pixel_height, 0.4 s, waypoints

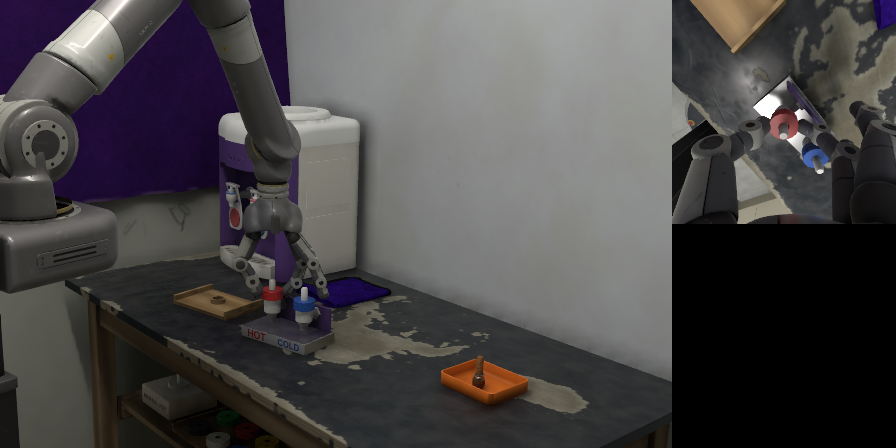R -111 535 1666, 0 100 0, 99 0 16, 32, tips 0 -29 175, 30 94 176, 0 27 177, -30 95 176. Base. Camera 635, 1 24 97, 100 -2 0

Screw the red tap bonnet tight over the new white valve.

R271285100500497500487t500503499i500501500m500495499r500500500 B500500500
